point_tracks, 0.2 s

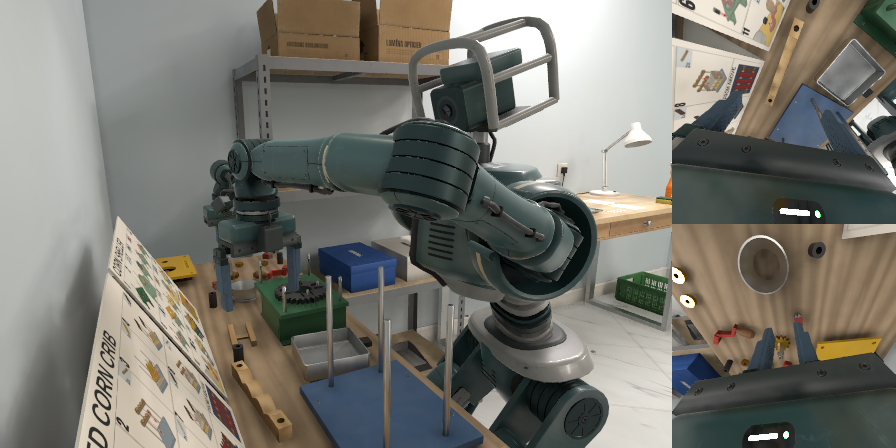R -300 63 1196, -3 95 33, -85 15 -50, 28. L -118 108 683, 1 97 23, 76 -16 63, 110. Base. Camera 455, -2 -98 -22
0: (224.7, 204.2, 1.157)
1: (235.3, 244.2, 1.208)
2: (218.5, 247.1, 1.184)
10: (256.8, 217.2, 0.656)
11: (294.7, 281.3, 0.724)
12: (223.0, 302.2, 0.643)
base: (0.000, 0.000, 0.000)

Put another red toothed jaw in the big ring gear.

0: (216.7, 215.1, 1.192)
1: (227.7, 254.5, 1.237)
2: (211.3, 257.4, 1.212)
10: (256.7, 217.3, 0.656)
11: (294.6, 281.3, 0.724)
12: (222.9, 302.3, 0.643)
